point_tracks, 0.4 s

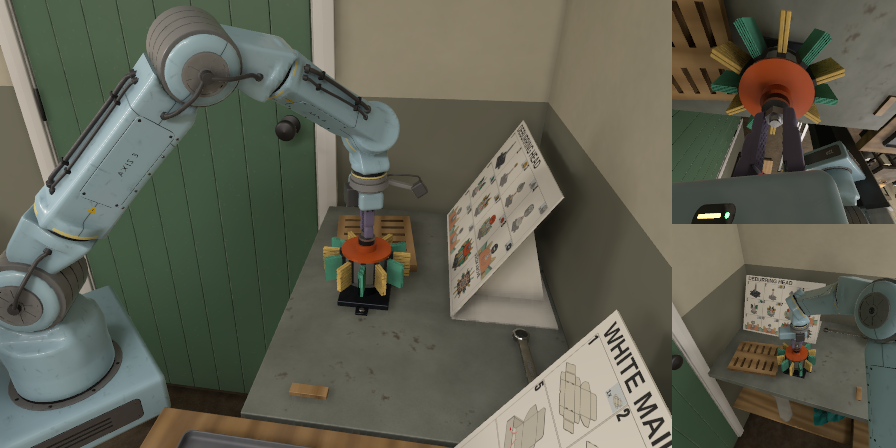R 60 11 935, 1 88 48, 18 47 -87, 18. Camera 606, -1 -88 -47
0: (368.1, 169.3, 0.878)
1: (364.6, 224.2, 0.951)
2: (369.4, 233.8, 0.918)

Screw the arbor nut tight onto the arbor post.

0: (366.1, 169.4, 0.878)
1: (366.1, 226.4, 0.944)
2: (364.1, 231.4, 0.927)
